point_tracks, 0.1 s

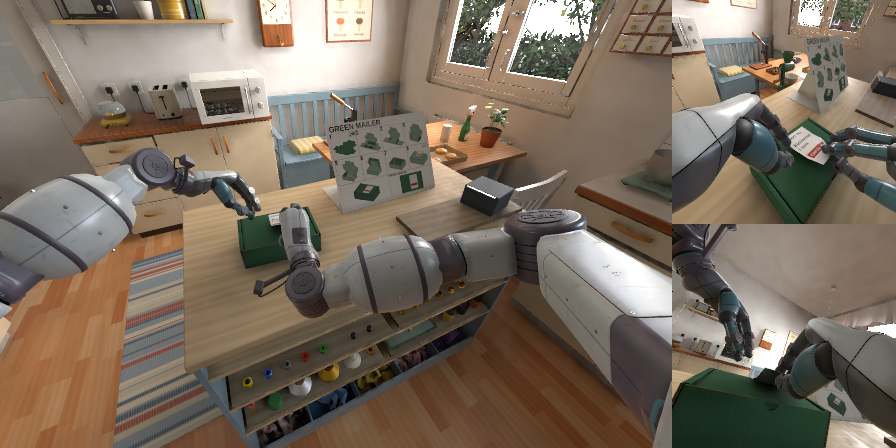R -136 -5 728, -31 -13 94, 6 -99 -12, 0, tips 22 46 152, 30 62 154, 6 65 154. L -237 -38 740, 58 70 42, -16 61 -78, 10, tips 22 -43 154, 30 -74 155, 6 -74 154. Base. Head -19 38. Camera 552, 0 -79 -61
0: (292.4, 227.5, 0.615)
1: (285.2, 224.8, 0.729)
2: (285.5, 217.6, 0.727)
3: (0.022, 0.046, 0.152)
4: (0.030, 0.062, 0.154)
5: (0.006, 0.065, 0.154)
10: (216.6, 176.0, 0.689)
11: (247.5, 212.4, 0.728)
12: (252.0, 206.2, 0.752)
13: (0.022, -0.043, 0.154)
14: (0.030, -0.074, 0.155)
15: (0.006, -0.074, 0.154)
base: (0.000, 0.000, 0.000)
head: (-0.332, 0.661)

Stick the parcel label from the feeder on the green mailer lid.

0: (292.5, 229.0, 0.616)
1: (285.3, 226.2, 0.731)
2: (285.6, 219.0, 0.728)
3: (0.023, 0.052, 0.150)
4: (0.030, 0.058, 0.153)
5: (0.006, 0.062, 0.153)
10: (216.7, 176.2, 0.689)
11: (247.5, 212.6, 0.728)
12: (252.0, 206.4, 0.752)
13: (0.021, -0.042, 0.154)
14: (0.030, -0.074, 0.154)
head: (-0.330, 0.661)
